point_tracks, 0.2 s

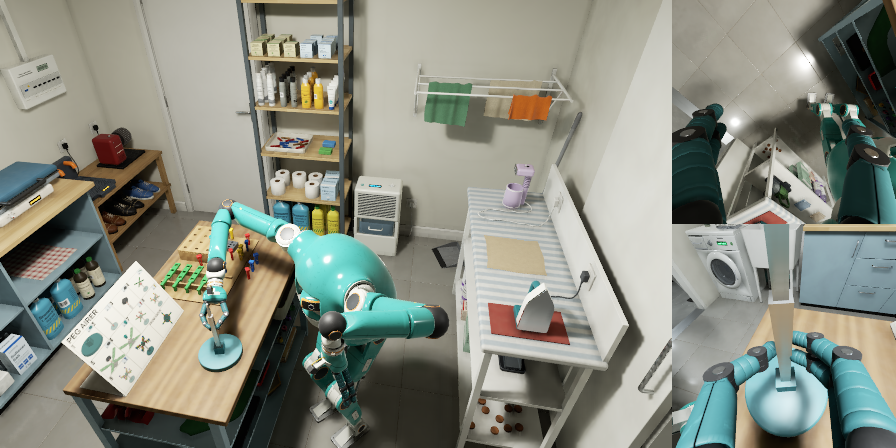R -456 380 1589, 8 90 -43, -100 6 -6, 10, tips 0 -14 144, 12 13 146, -12 13 146. L -5 448 1217, 1 81 58, -59 -46 66, 126, tips 0 75 145, 12 -74 147, -12 -74 147. Base. Camera 2201, -2 -81 -58
0: (214.0, 293.6, 1.640)
1: (216.8, 324.6, 1.590)
2: (208.6, 325.2, 1.588)
3: (0.000, -0.014, 0.144)
4: (0.012, 0.013, 0.146)
5: (-0.012, 0.013, 0.146)
10: (332.4, 353.3, 1.147)
11: (318.8, 362.7, 1.265)
12: (348.7, 399.0, 1.168)
13: (0.000, 0.075, 0.145)
14: (0.012, -0.074, 0.147)
15: (-0.012, -0.074, 0.147)
base: (0.000, 0.000, 0.000)

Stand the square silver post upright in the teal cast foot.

0: (214.0, 293.8, 1.640)
1: (215.5, 324.9, 1.590)
2: (210.0, 325.3, 1.589)
3: (0.000, 0.003, 0.136)
4: (0.012, -0.001, 0.140)
5: (-0.012, 0.000, 0.140)
10: (332.4, 353.3, 1.147)
11: (318.8, 362.7, 1.265)
12: (348.7, 398.9, 1.168)
